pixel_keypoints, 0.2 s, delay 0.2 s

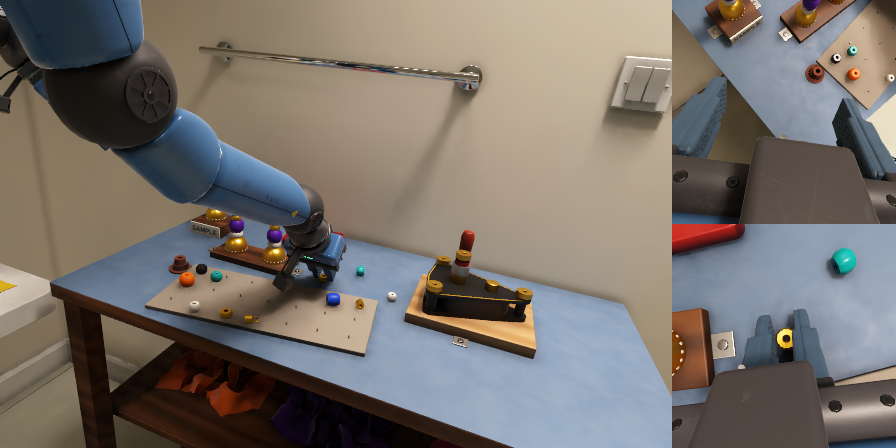R -22 91 817, 15 51 84, 93 21 -29, 18. L -403 -160 752, 52 69 51, 36 36 -86, 94. Camera 399, 10 -93 -36

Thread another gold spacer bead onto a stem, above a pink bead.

R473505492481551490490554496 L217279500
